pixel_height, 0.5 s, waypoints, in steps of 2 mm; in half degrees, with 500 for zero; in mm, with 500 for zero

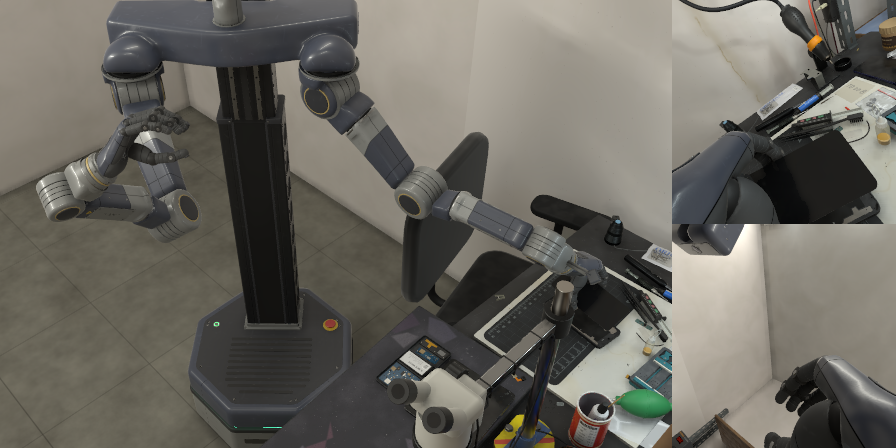R -278 729 1040, 100 6 -7, 8 -93 35, 31, tips 15 24 124, 22 70 125, 4 69 125, -13 70 122, -28 72 109. L 524 1234 1136, 16 99 -7, -80 9 -60, 61, tips 15 -8 124, 23 -86 125, 7 -82 125, -10 -42 59, -21 -41 53. Camera 2074, -1 66 75, 100 2 0

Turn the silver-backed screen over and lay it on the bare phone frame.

R180139673500500500500t500500500r500499500l500500500 L578311391502499503485t499495500i500504500m500500500r500501501l500500500
